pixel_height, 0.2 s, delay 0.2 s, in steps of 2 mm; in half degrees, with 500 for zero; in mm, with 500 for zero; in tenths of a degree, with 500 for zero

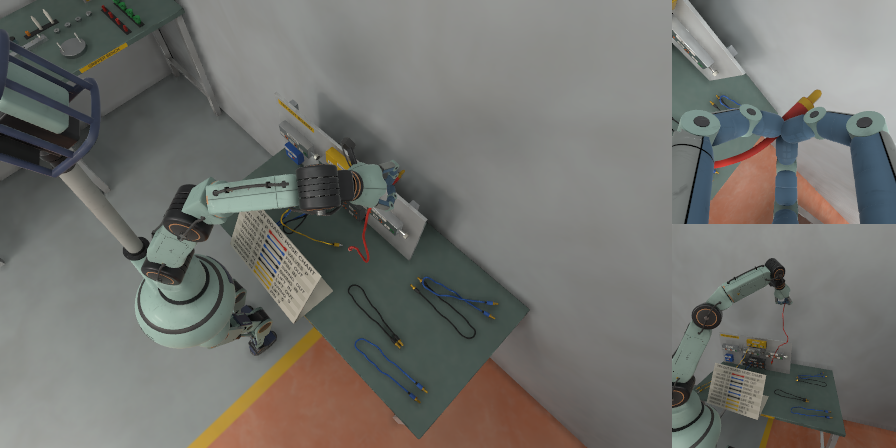R 103 784 468, 58 68 44, 80 -40 -44, 1, tips 0 -9 134, 5 3 129, -8 8 134. Base. Camera 2278, -2 90 43, 100 2 0

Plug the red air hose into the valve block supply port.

R358149755497481506499t500510493i494496495m512490489 B500500500
